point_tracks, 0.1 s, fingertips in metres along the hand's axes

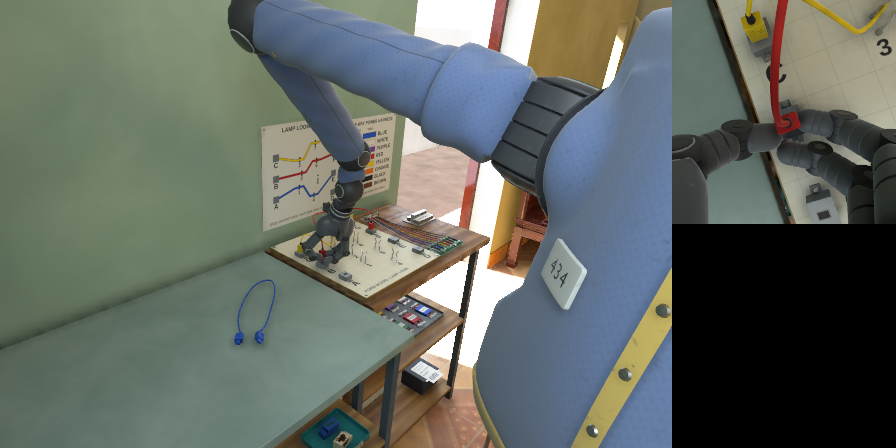R -42 105 1365, -29 74 60, 90 1 43, 3, tips 0 -13 159, 15 19 162, -15 5 159. Base. Camera 684, 5 -92 -40
0: (332.6, 228.4, 1.293)
1: (317.5, 258.3, 1.360)
2: (324.5, 258.1, 1.370)
3 thumb: (0.000, -0.013, 0.159)
4 index: (0.015, 0.019, 0.162)
5 middle: (-0.015, 0.005, 0.159)
base: (0.000, 0.000, 0.000)

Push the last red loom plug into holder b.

0: (333.7, 228.4, 1.294)
1: (318.8, 258.3, 1.361)
2: (324.9, 258.1, 1.370)
3 thumb: (0.000, -0.005, 0.154)
4 index: (0.015, 0.010, 0.158)
5 middle: (-0.015, 0.002, 0.157)
